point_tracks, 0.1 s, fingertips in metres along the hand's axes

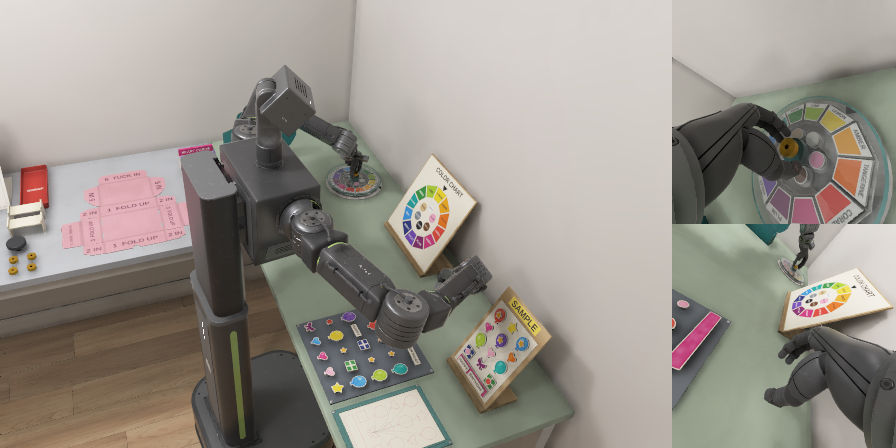R 293 192 1595, -5 77 63, -12 -63 76, 45, tips 12 11 105, 20 68 105, 5 68 105, -8 34 55, -18 33 50. L 67 -186 2148, -4 77 64, -36 58 -73, 35, tips 13 -15 104, 20 -63 105, 5 -63 105, -8 -34 56, -18 -33 50. Base. Camera 1265, 5 -77 -64
0: (452.1, 261.9, 1.519)
1: (447.5, 303.4, 1.570)
2: (441.2, 285.9, 1.619)
3 thumb: (0.012, 0.011, 0.105)
4 index: (0.020, 0.068, 0.105)
5 middle: (0.005, 0.068, 0.105)
6 ring: (-0.008, 0.034, 0.055)
7 little: (-0.018, 0.033, 0.050)
10: (355.7, 143.0, 2.071)
11: (351.0, 175.4, 2.128)
12: (356.1, 167.5, 2.168)
13 thumb: (0.013, -0.015, 0.104)
14 index: (0.020, -0.063, 0.105)
15 middle: (0.005, -0.063, 0.105)
16 ring: (-0.008, -0.034, 0.056)
17 little: (-0.018, -0.033, 0.050)
base: (0.000, 0.000, 0.000)

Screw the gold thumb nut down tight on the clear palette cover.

0: (452.1, 261.8, 1.519)
1: (447.4, 303.4, 1.570)
2: (441.2, 285.9, 1.619)
3 thumb: (0.012, 0.010, 0.105)
4 index: (0.020, 0.069, 0.105)
6 ring: (-0.008, 0.035, 0.055)
10: (355.9, 143.1, 2.071)
11: (351.1, 175.5, 2.128)
12: (356.1, 167.5, 2.168)
13 thumb: (0.012, -0.015, 0.105)
15 middle: (0.005, -0.062, 0.105)
